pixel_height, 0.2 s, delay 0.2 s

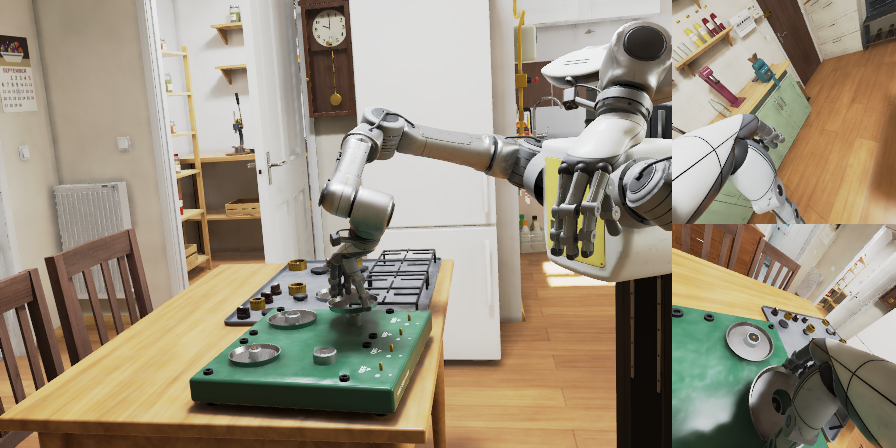R -5 425 1421, 2 100 1, -46 0 89, 102, tips 9 -12 132, 25 106 137, 6 107 136, -11 104 131. L 293 188 826, 0 100 1, 69 0 72, 104, tips 9 10 133, 25 -112 135, 6 -113 135, -11 -113 131. Base. Camera 539, -1 18 98, 100 8 0

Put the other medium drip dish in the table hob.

R348305101499500501485t495515502i499492502m499489500r500495501 L587234352 B500500500
